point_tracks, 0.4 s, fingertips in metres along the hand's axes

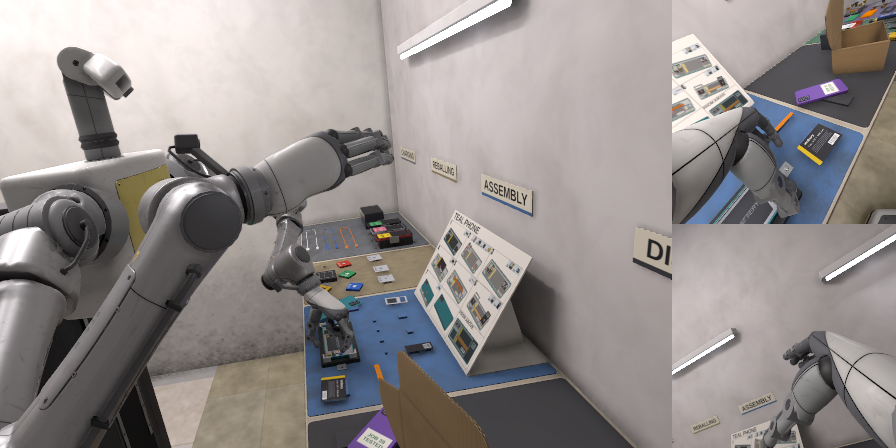R 5 -85 554, 39 -7 92, 82 -43 -38, 104, tips 9 -10 133, 25 112 135, 7 113 135, -11 113 131. L -16 305 980, 1 100 8, -91 -3 42, 35, tips 14 -15 125, 16 -86 127, 7 -47 80, -11 -44 71. Base. Camera 628, -13 -95 -28
0: (297.9, 154.7, 0.443)
1: (303.6, 182.8, 0.577)
2: (377.0, 139.8, 0.530)
3 thumb: (0.009, -0.010, 0.133)
4 index: (0.025, 0.112, 0.135)
5 middle: (0.007, 0.113, 0.135)
6 ring: (-0.011, 0.113, 0.131)
10: (328.0, 299.0, 0.970)
11: (318.5, 345.0, 0.991)
12: (338.7, 348.5, 0.968)
13 thumb: (0.014, -0.015, 0.125)
14 index: (0.016, -0.086, 0.127)
15 middle: (0.007, -0.047, 0.080)
16 ring: (-0.011, -0.044, 0.071)
base: (0.000, 0.000, 0.000)

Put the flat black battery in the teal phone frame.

0: (297.9, 155.0, 0.443)
1: (303.6, 182.9, 0.577)
2: (377.0, 139.9, 0.530)
10: (325.1, 313.1, 0.929)
11: (318.0, 363.7, 0.939)
12: (340.9, 363.2, 0.930)
14 index: (0.016, -0.086, 0.126)
15 middle: (0.007, -0.047, 0.079)
